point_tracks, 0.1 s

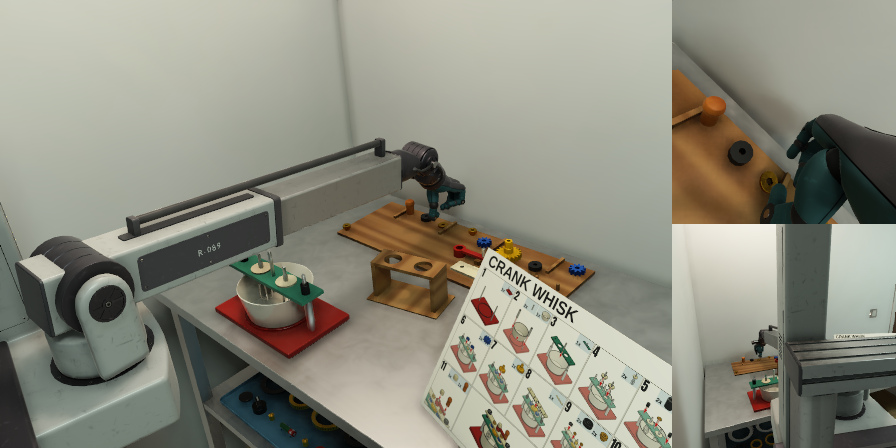R 269 -23 1690, 12 88 47, 63 -43 64, 17, tips 17 23 104, 17 73 105, 7 36 87, -8 31 78, -18 32 71. Base. Camera 1701, -11 -88 -47
0: (439.7, 170.4, 1.634)
1: (437.9, 216.9, 1.678)
2: (445.6, 210.7, 1.702)
3: (0.017, 0.023, 0.104)
4: (0.017, 0.073, 0.105)
5: (0.007, 0.036, 0.087)
6: (-0.008, 0.031, 0.078)
7: (-0.018, 0.032, 0.071)
base: (0.000, 0.000, 0.000)

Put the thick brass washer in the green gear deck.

0: (439.9, 172.7, 1.637)
1: (437.8, 219.0, 1.681)
2: (446.1, 212.9, 1.705)
5: (0.006, 0.037, 0.087)
